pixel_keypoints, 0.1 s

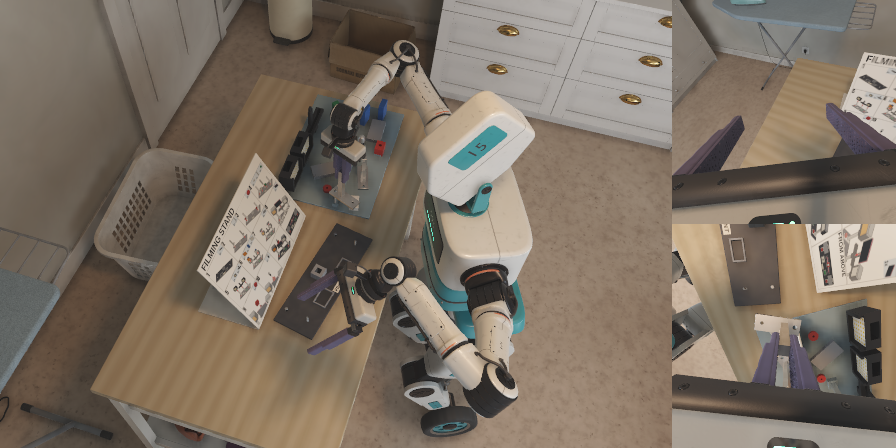R 17 -143 1988, -2 55 84, -76 -55 34, 15. L -61 225 1525, -75 49 45, -19 -81 55, 128. Base. Camera 1780, 2 -56 -83

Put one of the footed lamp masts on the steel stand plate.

R507419489509459491503454488 L512611500467603500478689500 B500500500
